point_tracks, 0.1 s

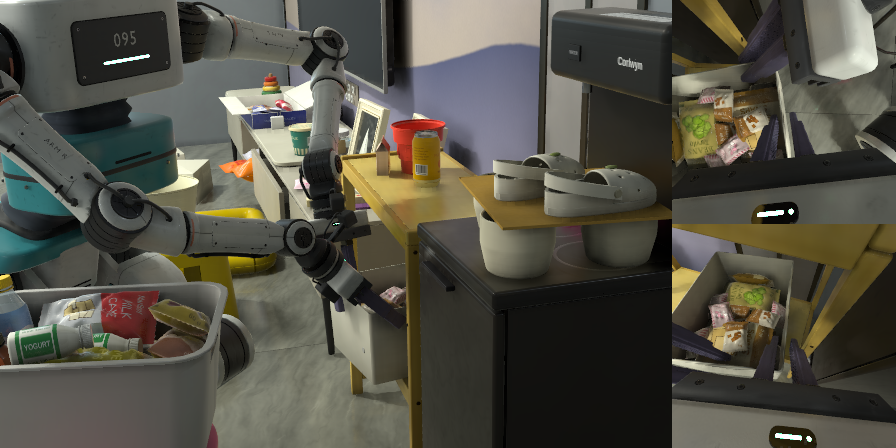R 103 165 1573, 68 55 48, 38 30 -88, 22. L 21 148 1647, 19 98 6, -92 19 -33, 22. Camera 1071, -5 -95 -30
0: (347.7, 280.4, 1.515)
1: (387.7, 310.8, 1.591)
2: (397.9, 320.1, 1.555)
10: (334.6, 239.5, 1.640)
11: (336.2, 304.7, 1.641)
12: (356.6, 299.8, 1.654)

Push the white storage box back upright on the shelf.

0: (347.4, 278.8, 1.513)
1: (387.4, 309.5, 1.589)
2: (397.5, 318.8, 1.553)
10: (335.0, 237.4, 1.638)
11: (336.6, 302.7, 1.639)
12: (357.0, 297.7, 1.653)
